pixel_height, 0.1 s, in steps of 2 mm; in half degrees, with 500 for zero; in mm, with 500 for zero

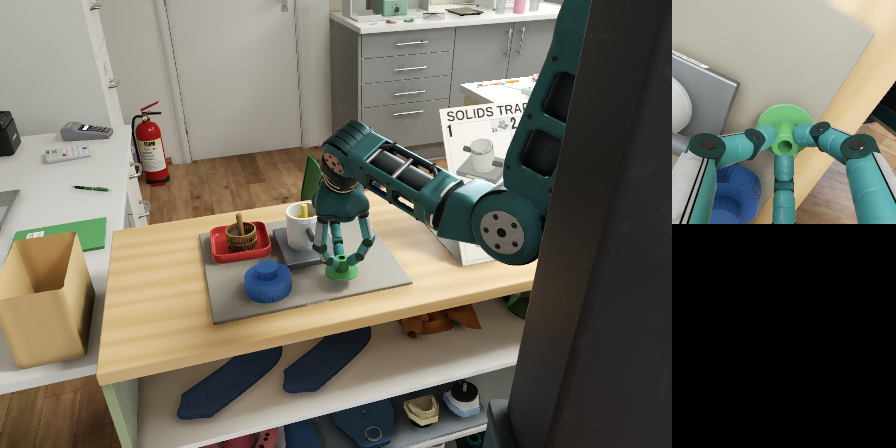R 0 519 781, 0 100 1, 23 1 -97, 18, tips 0 -17 152, 15 9 152, -15 8 152. Camera 1442, -1 50 87, 100 2 0

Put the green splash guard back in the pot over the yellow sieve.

R335231483500500500486t500510495i486492492m515491492
